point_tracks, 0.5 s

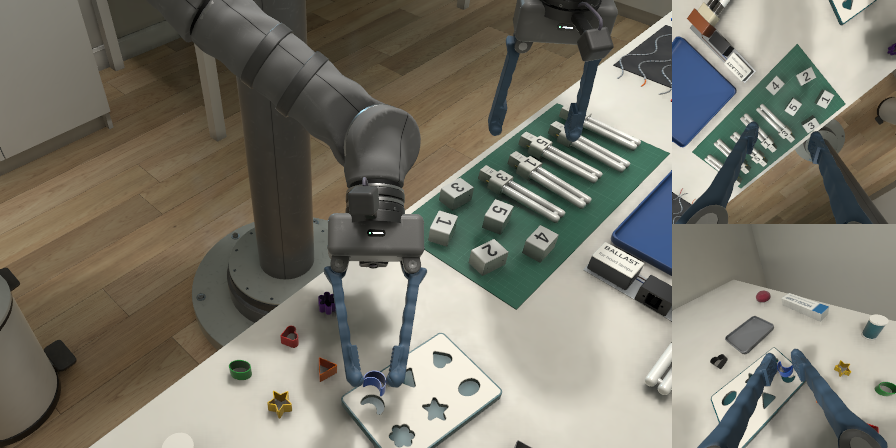R 40 151 634, -1 97 -23, -100 -1 1, 23. L 248 -127 781, 0 72 70, -99 -9 9, 78. Camera 1395, 0 -72 -70
0: (374.1, 255.0, 0.662)
1: (395.3, 371.8, 0.634)
2: (352.9, 371.1, 0.635)
10: (557.8, 32.5, 0.698)
11: (493.9, 118.7, 0.786)
12: (574.2, 124.7, 0.777)

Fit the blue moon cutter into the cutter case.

0: (375.3, 263.2, 0.666)
1: (391.0, 380.2, 0.637)
2: (352.6, 378.4, 0.639)
10: (557.7, 32.5, 0.698)
11: (493.8, 118.8, 0.786)
12: (574.1, 124.7, 0.777)
